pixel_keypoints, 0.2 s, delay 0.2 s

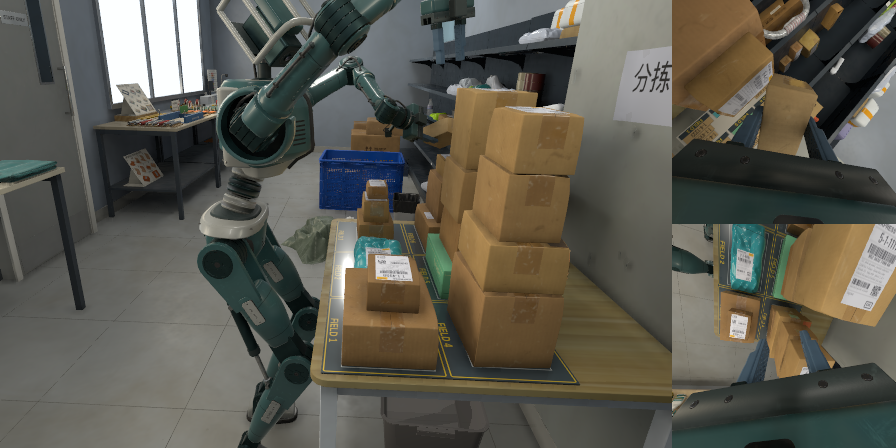R 256 -375 981, 15 92 36, 89 -29 34, 44. L 331 -312 1477, 83 19 52, 8 -97 22, 55. Base. Camera 1307, 3 -94 -34

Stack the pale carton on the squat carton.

R609162500 L568352519600348499597376510 B500500500
